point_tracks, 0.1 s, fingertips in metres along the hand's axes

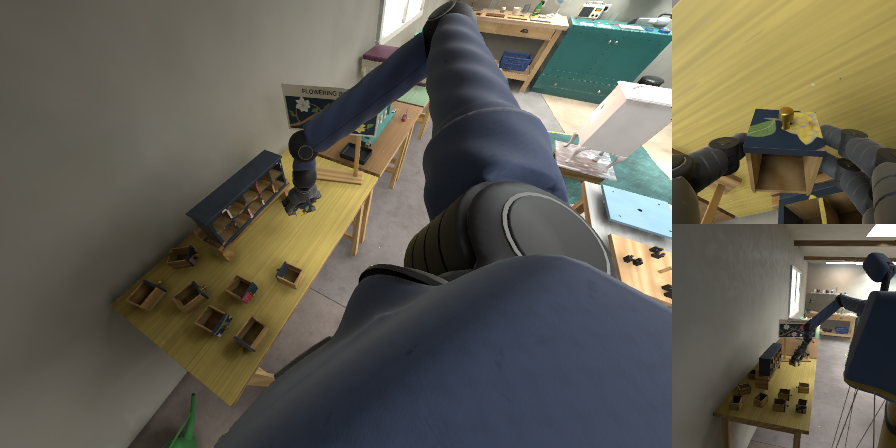R -147 -81 960, -18 28 94, -88 38 -28, 65, tips 0 -44 176, 15 43 178, -15 43 178. Base. Camera 864, 0 -60 -80
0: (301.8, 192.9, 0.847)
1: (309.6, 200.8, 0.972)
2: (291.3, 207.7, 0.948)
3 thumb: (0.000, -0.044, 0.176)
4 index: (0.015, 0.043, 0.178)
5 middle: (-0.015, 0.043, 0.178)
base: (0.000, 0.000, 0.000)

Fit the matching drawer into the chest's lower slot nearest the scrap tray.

0: (304.5, 184.4, 0.866)
1: (306.9, 193.5, 0.989)
2: (294.0, 201.3, 0.961)
3 thumb: (0.000, -0.030, 0.173)
4 index: (0.015, 0.032, 0.176)
5 middle: (-0.015, 0.031, 0.176)
base: (0.000, 0.000, -0.001)
